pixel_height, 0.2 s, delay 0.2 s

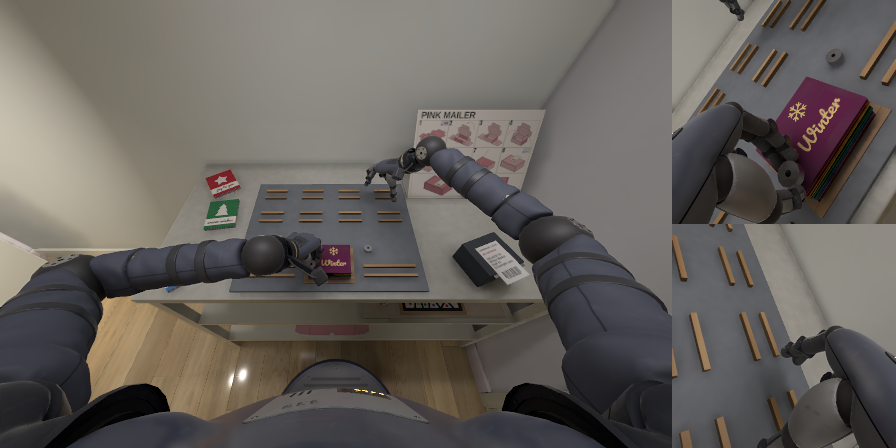R 150 525 554, -1 100 1, -70 -2 71, 96, tips 15 -9 124, 24 102 126, 6 102 125, -10 40 66, -21 39 59. L -67 540 285, 0 100 0, -45 0 -89, 22, tips 15 -28 125, 24 -65 126, 6 -65 126, -10 -40 66, -22 -39 60. Base. Head 0 52. Camera 615, 0 79 61, 100 0 0

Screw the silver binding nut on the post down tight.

R380189090500500500500t500500500i500500500m500500500r500500500l500500500 L310262076500421500483t501490498i499505499m500505498r500500497l501500497 E500499
